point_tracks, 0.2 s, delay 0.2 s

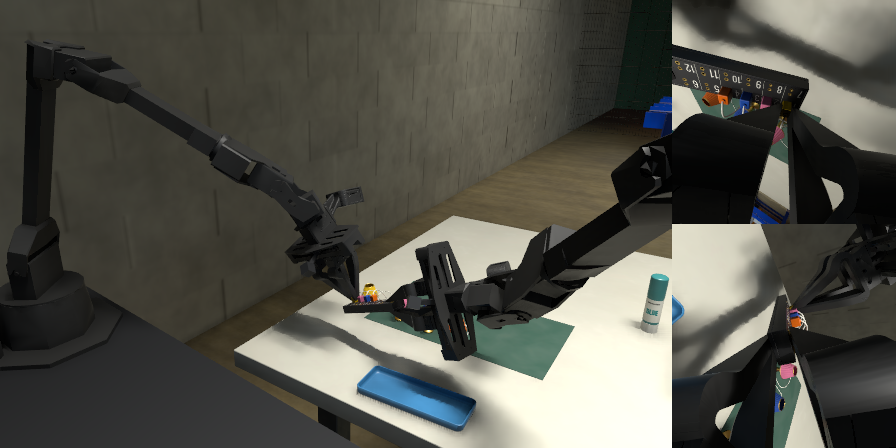R 86 115 761, -61 16 77, -26 -97 0, 11. L 27 106 833, 53 80 28, -61 14 78, 6. Camera 459, 0 -94 -33
0: (462.2, 298.8, 0.668)
1: (398.1, 313.8, 0.761)
2: (392.5, 292.9, 0.761)
10: (310.4, 229.8, 0.799)
11: (347.0, 291.2, 0.843)
12: (357.6, 290.6, 0.823)

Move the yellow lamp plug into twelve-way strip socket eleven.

0: (462.0, 298.8, 0.668)
1: (397.4, 312.1, 0.761)
2: (392.7, 294.4, 0.761)
10: (310.9, 219.3, 0.793)
11: (346.8, 281.3, 0.839)
12: (355.1, 281.3, 0.823)
